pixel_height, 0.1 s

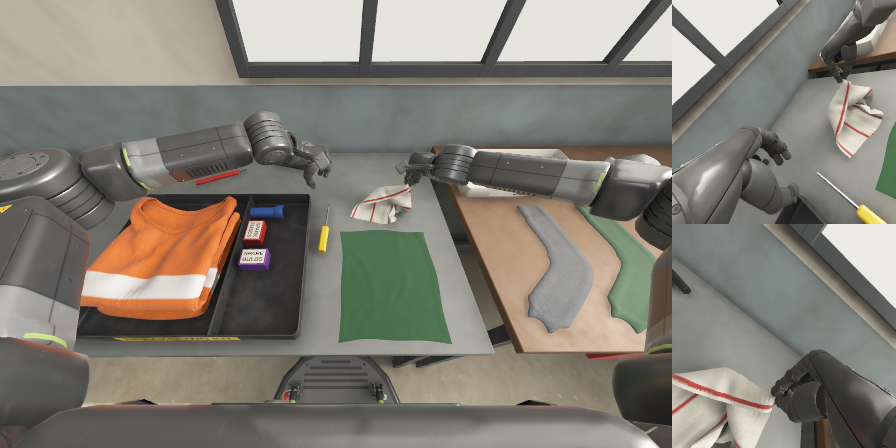R 227 469 513, -1 98 19, -2 -19 98, 0, tips 15 42 124, 26 50 126, 5 42 122, -10 43 56, -22 42 51. L -49 415 465, 5 99 9, -49 11 -86, 34, tips 15 -22 124, 24 -71 125, 6 -71 125, -10 -41 66, -22 -39 59. Base. Head 0 50. Camera 559, 0 80 60, 100 0 0

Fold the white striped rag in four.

R408179087502497500501t505532483i492481491m499489493r500500500l501499501 L329182134500499500501t500501500i500499500m500499500r500500500l500500500 B500500500
